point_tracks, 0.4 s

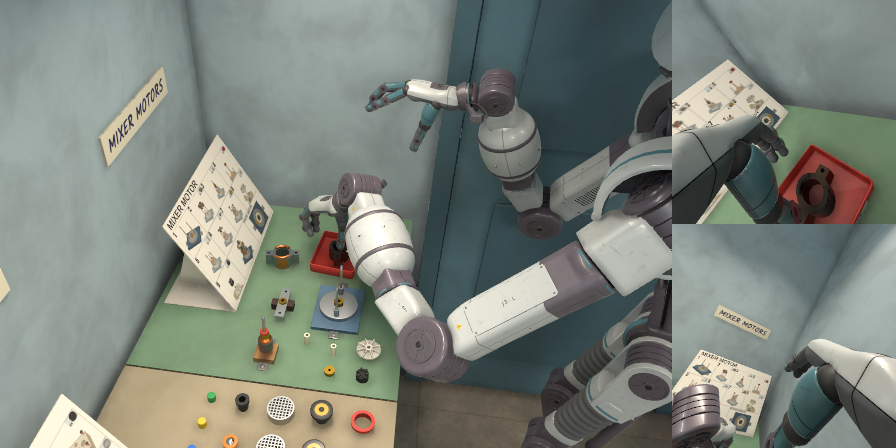R 141 -239 1453, -58 56 59, -73 -67 -9, 119, tips 21 -14 152, 30 130 154, 6 130 154. L -26 33 1649, -2 78 63, 78 41 -48, 76, tips 21 -10 153, 34 -106 155, 9 -106 155. Base. Camera 1156, 1 -77 -63
0: (426.4, 90.1, 1.382)
1: (413.8, 143.8, 1.460)
2: (372.2, 104.3, 1.447)
3: (0.021, -0.014, 0.152)
4: (0.030, 0.130, 0.154)
5: (0.006, 0.130, 0.154)
10: (326.3, 200.0, 1.574)
11: (339.3, 242.3, 1.626)
12: (312.5, 227.8, 1.672)
13: (0.021, -0.010, 0.153)
14: (0.034, -0.106, 0.155)
15: (0.009, -0.106, 0.155)
base: (0.000, 0.000, 0.000)

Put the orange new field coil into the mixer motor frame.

0: (426.4, 90.1, 1.383)
1: (413.8, 143.8, 1.460)
2: (372.2, 104.3, 1.447)
5: (0.006, 0.130, 0.155)
10: (313.1, 200.7, 1.567)
11: (323.3, 245.1, 1.614)
12: (304.1, 226.1, 1.673)
